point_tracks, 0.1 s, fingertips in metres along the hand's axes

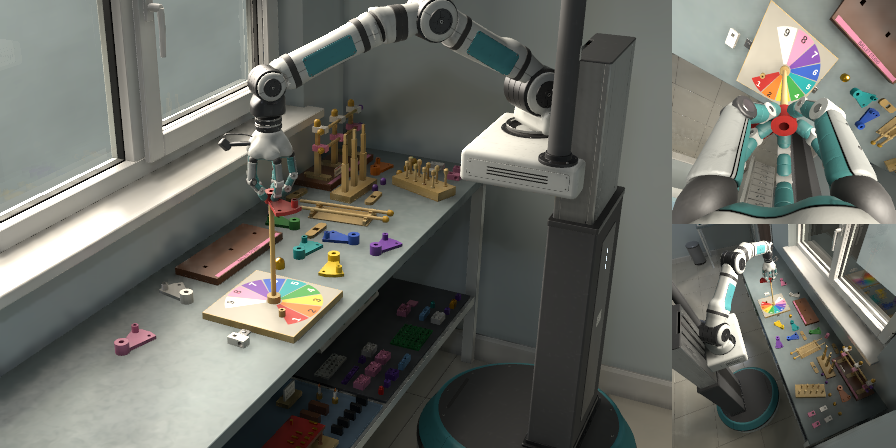R -146 -72 2191, 1 91 40, 74 -28 62, 26, tips 0 -20 146, 19 -6 147, 12 18 147, -12 17 147, -20 -6 147. Base. Camera 1865, 0 -91 -41
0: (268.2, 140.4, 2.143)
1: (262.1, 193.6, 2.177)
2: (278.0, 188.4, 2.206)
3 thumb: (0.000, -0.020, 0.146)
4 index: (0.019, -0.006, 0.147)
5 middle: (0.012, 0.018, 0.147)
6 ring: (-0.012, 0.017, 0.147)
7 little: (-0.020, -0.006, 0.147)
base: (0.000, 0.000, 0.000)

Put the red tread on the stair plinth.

0: (268.2, 145.3, 2.147)
1: (264.7, 197.4, 2.186)
2: (275.4, 193.8, 2.205)
3 thumb: (0.000, -0.012, 0.142)
4 index: (0.007, -0.003, 0.141)
5 middle: (0.003, 0.007, 0.140)
6 ring: (-0.003, 0.007, 0.140)
7 little: (-0.010, 0.000, 0.142)
